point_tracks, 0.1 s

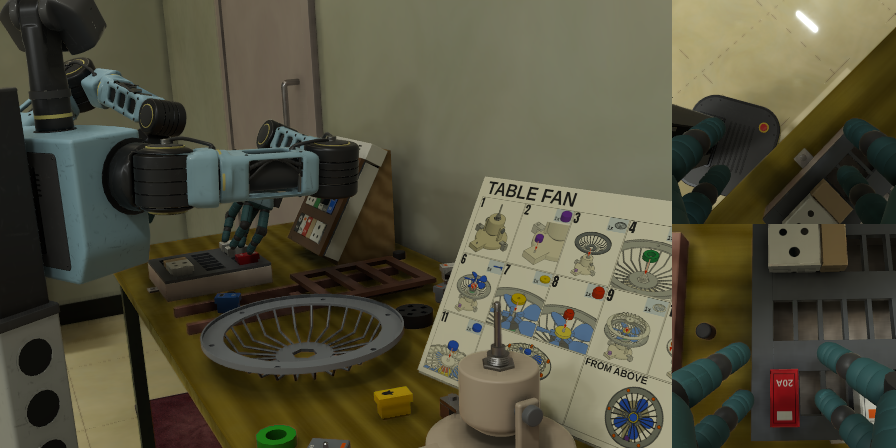R -197 36 1596, -36 93 3, -40 -19 90, 43, tips 19 -30 131, 19 30 131, -19 30 131, -19 -30 131. L -407 -11 1546, -39 84 38, 36 -24 90, 77, tips 19 47 131, 19 -46 131, -19 -47 131, -19 47 131. Base. Camera 481, -6 -97 -23
0: (259.0, 185.5, 1.592)
1: (242.1, 244.1, 1.568)
2: (233.2, 237.7, 1.624)
3: (0.019, -0.030, 0.131)
4: (0.019, 0.030, 0.131)
5: (-0.019, 0.030, 0.131)
6: (-0.019, -0.030, 0.131)
10: (145.5, 164.0, 1.500)
11: (141.7, 211.7, 1.589)
12: (112.1, 223.2, 1.502)
13: (0.019, 0.047, 0.131)
14: (0.019, -0.046, 0.131)
15: (-0.019, -0.047, 0.131)
16: (-0.019, 0.047, 0.131)
base: (0.000, 0.000, 0.000)

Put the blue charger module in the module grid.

0: (258.5, 183.8, 1.589)
1: (242.2, 242.7, 1.563)
2: (232.3, 236.1, 1.621)
3: (0.019, -0.033, 0.131)
4: (0.019, 0.032, 0.131)
5: (-0.019, 0.033, 0.131)
6: (-0.019, -0.032, 0.131)
10: (143.8, 162.6, 1.505)
11: (139.9, 210.5, 1.593)
12: (110.7, 221.9, 1.505)
14: (0.019, -0.047, 0.131)
16: (-0.019, 0.046, 0.131)
